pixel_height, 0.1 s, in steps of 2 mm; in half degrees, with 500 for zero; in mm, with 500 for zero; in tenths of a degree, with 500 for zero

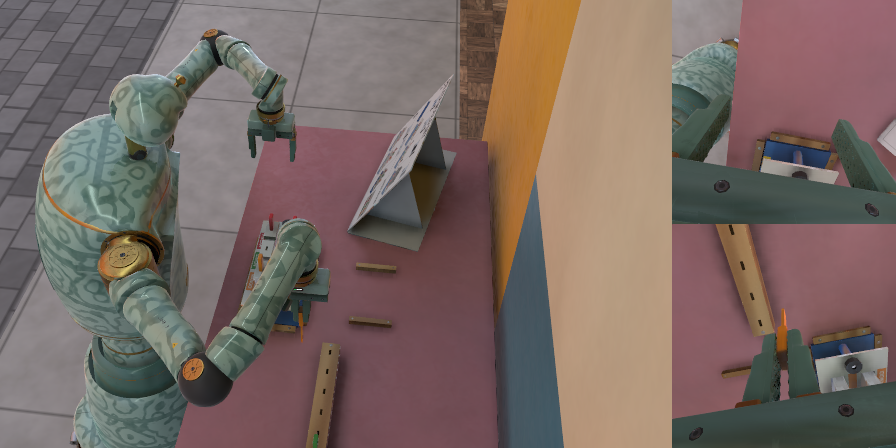R -55 1205 945, 0 100 0, -99 0 11, 8. L -146 1254 1502, -1 100 1, 99 1 -13, 90. Base. Camera 2244, 1 71 71, 100 -1 0

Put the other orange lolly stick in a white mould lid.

R296294519501501501492 L272153495500500500500 B500500500
